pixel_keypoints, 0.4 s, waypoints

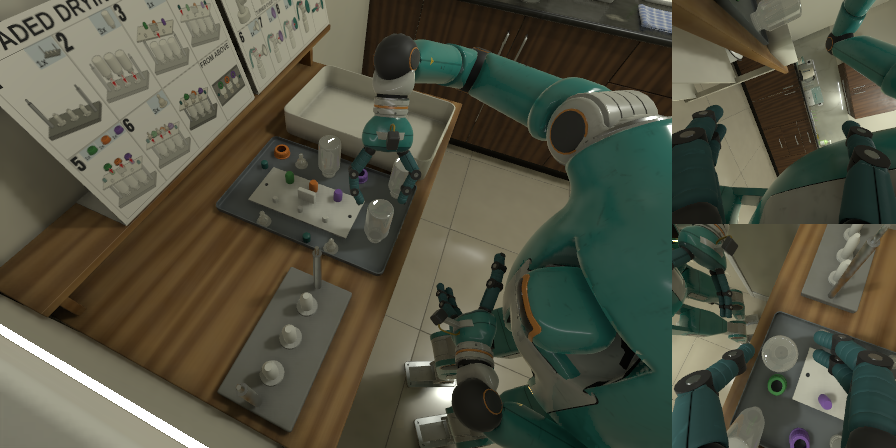R 86 -54 623, -5 91 41, -100 -4 -3, 65, tips 0 -42 145, 12 40 146, -12 41 147. L 267 107 650, 23 -72 66, 43 -53 -73, 126, tips 0 75 145, 12 -74 147, -12 -74 147. Base. Camera 630, 4 -57 -82

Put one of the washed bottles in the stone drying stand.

R552357508567454509521451509t500499500i500500500m500501500 L635662500
